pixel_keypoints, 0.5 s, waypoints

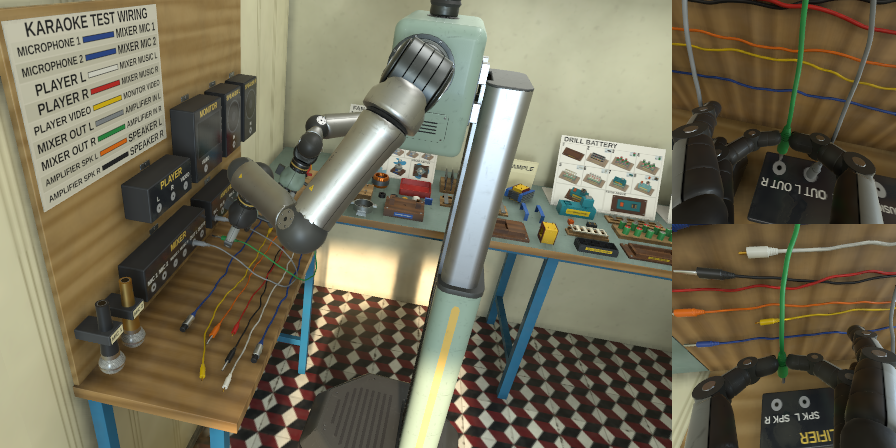R -187 -58 1547, -47 77 43, -14 42 -90, 6, tips 0 -15 129, 23 77 145, 0 9 132, -23 86 142. L -291 45 1329, -42 69 59, -17 58 -80, 7, tips 0 14 128, 23 -77 146, 0 -10 132, -23 -77 145. Base. Camera 821, 9 -87 -48

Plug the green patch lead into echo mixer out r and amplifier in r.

R458427500442470497441473503t500510493i500500500m500486492r500502499 L398472501384521504387515499t500492495i500500500m500515490r500500500 B500500500
